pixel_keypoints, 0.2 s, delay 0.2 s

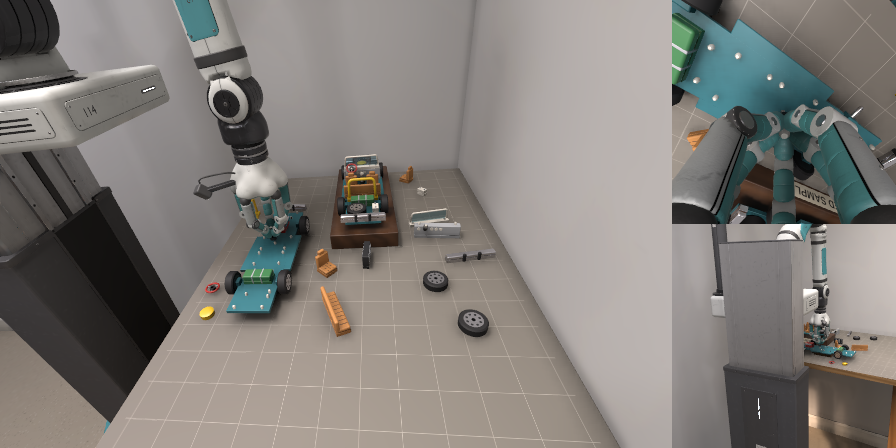R -132 8 634, 11 83 55, 40 -54 74, 6, tips 0 -11 146, 11 -4 146, 7 9 147, -7 9 147, -10 -4 146. Base. Camera 406, -11 -83 -55

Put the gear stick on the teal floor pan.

R420425498432510502437501495t500503498i496502498m497496498r503495497l504502498 B500500500
